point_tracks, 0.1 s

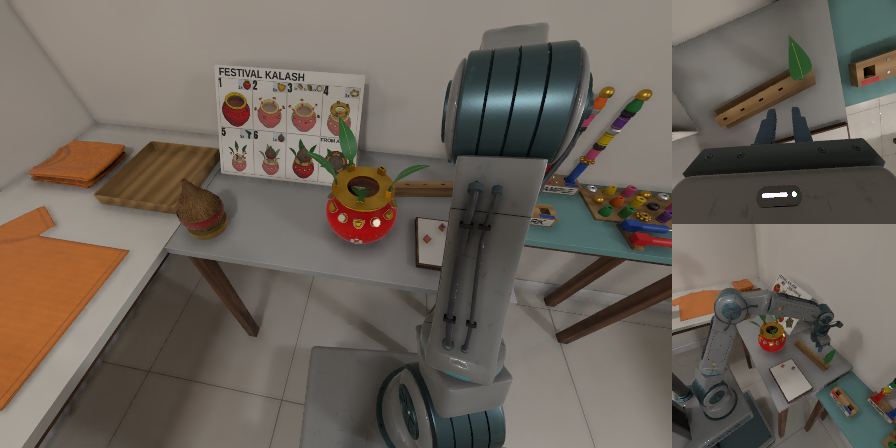R 312 -167 690, 4 53 85, 92 32 -24, 22. Base. Camera 558, 0 -64 -77
0: (475.8, 117.3, 0.588)
1: (448.7, 155.6, 0.695)
2: (465.5, 159.8, 0.685)
base: (0.000, 0.000, 0.000)

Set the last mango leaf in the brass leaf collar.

0: (488.9, 133.8, 0.617)
1: (459.0, 167.8, 0.723)
2: (475.0, 168.8, 0.721)
